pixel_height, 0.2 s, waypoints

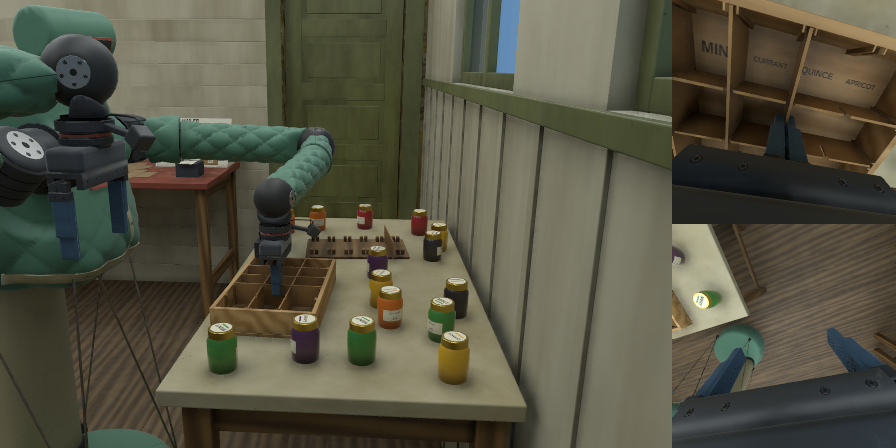R -312 213 727, 0 100 0, -14 0 -99, 110. L -130 476 1213, 1 100 0, -12 0 -99, 2. Base. Camera 526, 0 26 97, 100 0 0

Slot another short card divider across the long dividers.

R096235314500500500500 L276290046500500500498 B500500500
